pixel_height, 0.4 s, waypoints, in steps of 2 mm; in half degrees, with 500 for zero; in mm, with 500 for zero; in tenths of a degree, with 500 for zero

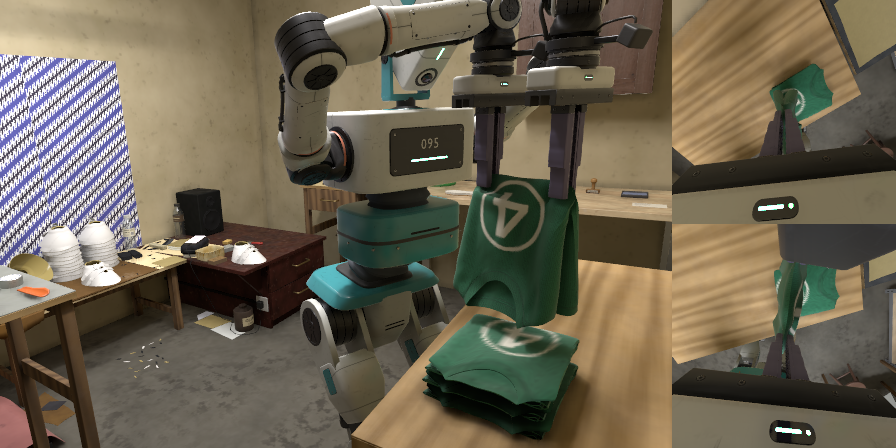R 250 126 770, 0 100 0, -86 0 -52, 7. L 320 126 655, 0 100 0, -86 0 -52, 6. Base. Camera 1212, -1 24 97, 100 4 0

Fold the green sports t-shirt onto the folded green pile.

R485179543498498502498 L561189543498498502498 B500500500
